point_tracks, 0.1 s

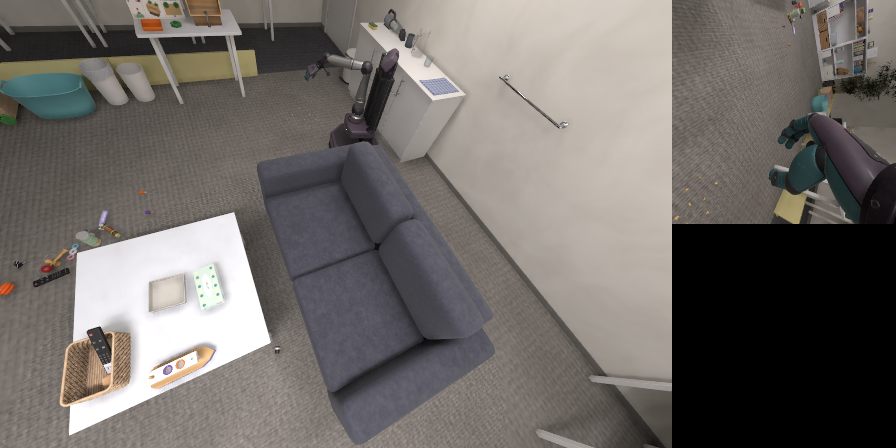R -235 -1312 2016, -36 -4 93, -82 49 -29, 41, tips 15 19 124, 23 75 125, 6 75 125, -10 40 66, -21 39 59. Base. Camera 1864, 16 -47 -87
0: (312.5, 69.2, 1.904)
1: (311.8, 76.2, 2.025)
2: (306.0, 78.2, 2.007)
3: (0.015, 0.019, 0.124)
4: (0.023, 0.075, 0.125)
5: (0.006, 0.075, 0.125)
6: (-0.010, 0.040, 0.066)
7: (-0.021, 0.039, 0.059)
base: (0.000, 0.000, 0.000)

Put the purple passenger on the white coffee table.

0: (312.5, 69.2, 1.904)
1: (311.8, 76.2, 2.025)
2: (306.1, 78.2, 2.007)
3: (0.015, 0.018, 0.124)
4: (0.023, 0.074, 0.125)
6: (-0.010, 0.040, 0.067)
base: (0.006, -0.009, 0.003)
